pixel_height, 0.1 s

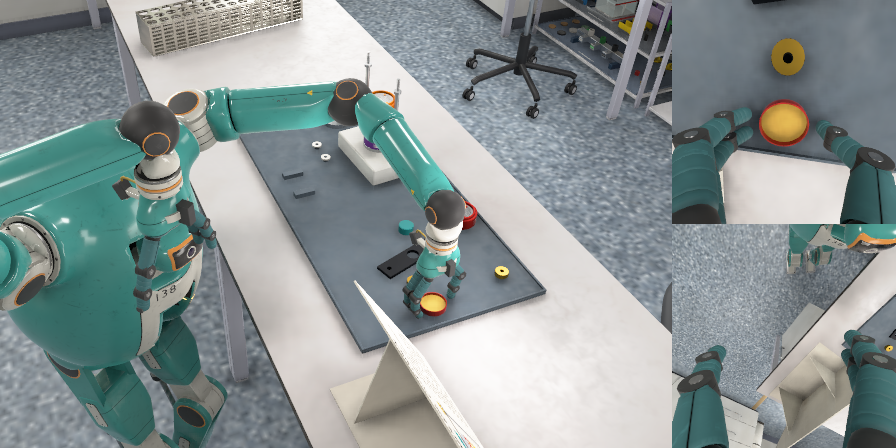R -222 741 763, 0 100 0, 45 0 89, 126, tips 0 -75 146, 12 74 147, -12 74 147. L 209 1081 1026, 0 100 -1, 86 0 51, 71, tips 0 44 146, 12 -43 147, -12 -43 147. Base. Camera 1108, 1 65 76, 100 -1 0

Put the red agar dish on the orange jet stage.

L433299027500500500477t500488500i500512500m500512500 B500500500
